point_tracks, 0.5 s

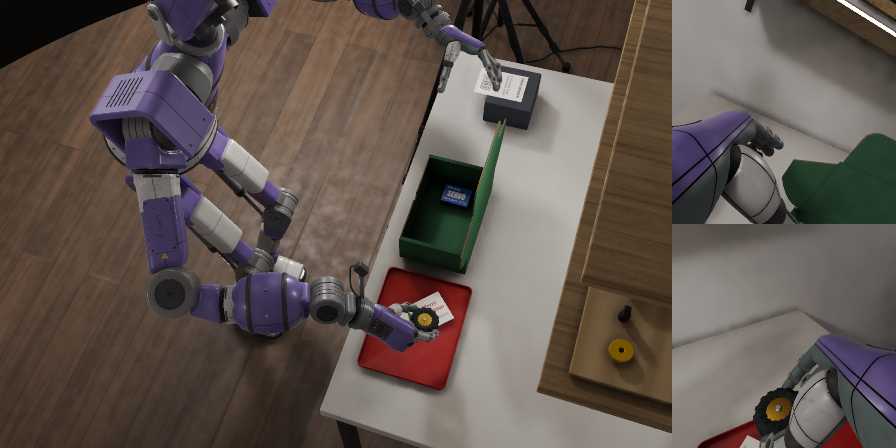R 176 196 1656, 63 -4 77, 59 67 -46, 34, tips 15 12 125, 15 79 125, 6 44 63, -10 43 56. L 285 -296 1772, 4 100 1, -100 4 8, 96, tips 15 12 123, 21 -106 124, 4 -106 125, -13 -107 122. Base. Camera 1654, -9 -49 -87
0: (387.5, 328.3, 1.564)
1: (413.9, 310.7, 1.669)
2: (431.2, 330.1, 1.644)
3: (0.015, 0.012, 0.125)
4: (0.015, 0.079, 0.125)
5: (0.006, 0.044, 0.063)
6: (-0.010, 0.043, 0.056)
10: (465.4, 29.2, 1.770)
11: (440.6, 86.6, 1.776)
12: (495.1, 83.6, 1.767)
13: (0.015, 0.012, 0.123)
14: (0.021, -0.106, 0.124)
15: (0.004, -0.106, 0.125)
16: (-0.013, -0.107, 0.122)
base: (0.000, 0.000, 0.000)

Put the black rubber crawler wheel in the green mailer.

0: (401.1, 268.2, 1.587)
1: (417.9, 257.7, 1.699)
2: (433.1, 267.9, 1.684)
3: (0.017, 0.028, 0.123)
4: (0.016, 0.063, 0.123)
5: (0.007, 0.045, 0.063)
10: (465.4, 29.1, 1.770)
11: (440.7, 86.5, 1.776)
12: (495.1, 83.5, 1.767)
